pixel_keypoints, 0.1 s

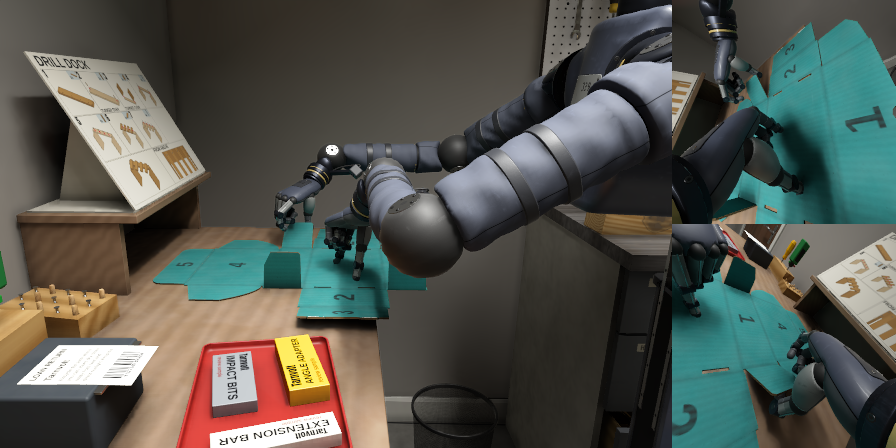R -101 23 1144, -18 98 7, -65 -6 -76, 29, tips 16 16 107, 16 77 107, 6 44 74, -10 40 66, -22 39 59. L 21 82 986, -18 96 21, 39 26 -88, 60, tips 11 8 124, 13 -91 127, 6 -45 63, -10 -43 56, -22 -42 51. Base. Camera 339, 0 -96 -27

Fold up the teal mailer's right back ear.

R460432470460509475448509479t501501500i500501501m500500500r500500500l500500500 L519487501515582507502565494t504483503i503508501m500500500r500500500l500500500 B500500500
